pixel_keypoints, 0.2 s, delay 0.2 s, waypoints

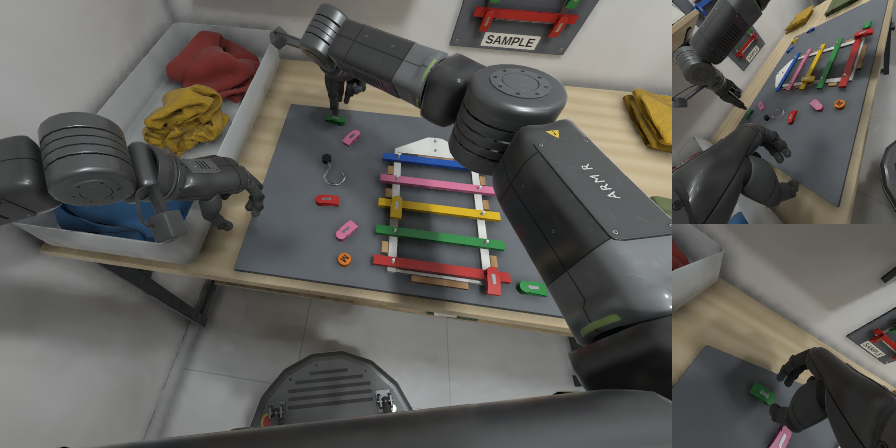R 8 -281 698, -1 52 85, 36 -79 49, 32, tips 15 23 125, 24 71 125, 6 71 125, -10 40 66, -21 39 60. L -159 -14 495, 0 52 86, -73 59 -36, 32, tips 14 -23 125, 23 -71 125, 6 -70 126, -10 -40 66, -22 -39 59. Base. Head -5 54. Camera 521, 1 -52 -86

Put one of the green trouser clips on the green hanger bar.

R502247512498331514505314508t500501500i500499500m500500500r500500499l500500499 L355418485373505488395478488t500500500i500500500r500499499l500499500 B500500500 E500500
